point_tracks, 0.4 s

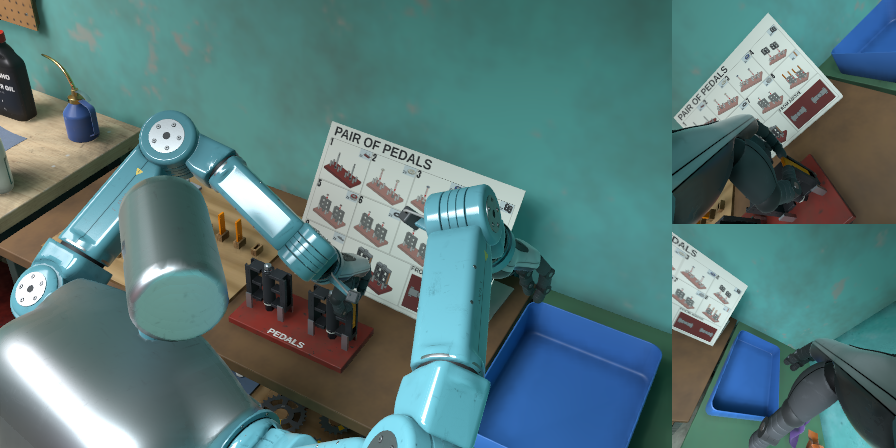R 213 107 1031, -1 80 61, 83 -33 45, 96, tips 15 -12 123, 21 106 124, 4 106 125. L 27 142 1393, 1 77 63, -54 54 -65, 5, tips 18 -31 107, 18 -60 108, 7 -44 65. Base. Camera 1067, 1 -80 -60
0: (512.8, 232.7, 0.958)
1: (465.4, 323.1, 1.005)
2: (531.3, 289.2, 1.057)
3: (0.015, -0.012, 0.123)
4: (0.021, 0.106, 0.124)
5: (0.004, 0.106, 0.125)
10: (350.7, 252.9, 1.317)
11: (346.7, 308.7, 1.385)
12: (354.4, 300.0, 1.401)
13: (0.018, -0.031, 0.107)
14: (0.018, -0.060, 0.108)
15: (0.007, -0.044, 0.065)
base: (0.000, 0.000, 0.000)

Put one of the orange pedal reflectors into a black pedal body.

10: (340.4, 230.1, 1.316)
11: (335.3, 288.8, 1.380)
12: (346.3, 276.8, 1.404)
13: (0.017, -0.025, 0.107)
14: (0.017, -0.068, 0.108)
15: (0.007, -0.044, 0.070)
